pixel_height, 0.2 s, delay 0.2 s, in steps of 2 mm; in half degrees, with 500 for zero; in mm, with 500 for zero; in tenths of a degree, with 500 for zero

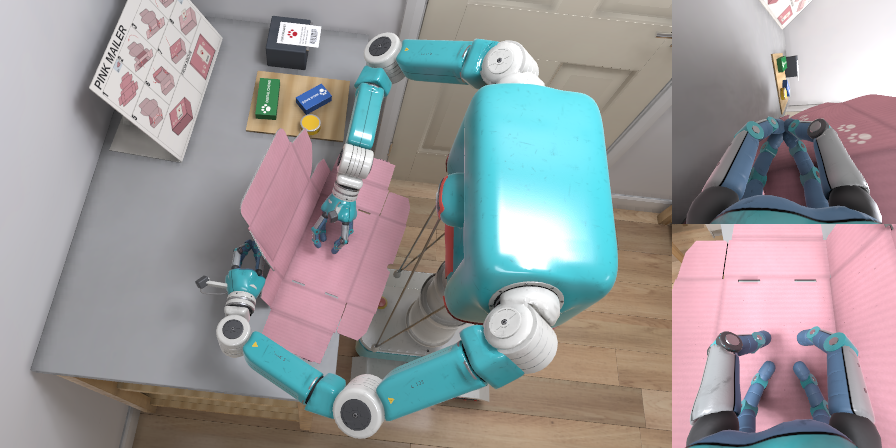R 44 1241 516, -24 74 -62, -48 47 75, 39, tips 0 -28 123, 28 0 123, 0 24 122, -24 0 122. L -130 1161 471, 8 17 98, -59 -79 19, 3, tips 0 8 123, 7 0 123, 0 -8 122, -6 0 122. Base. Camera 2115, 4 91 41, 100 -5 0

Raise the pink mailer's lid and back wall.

R328243433500500499515t500500500i500500500m500515504r487500503 L278222486495520505497t500497498i495500497m500504498r502500498 B500500500
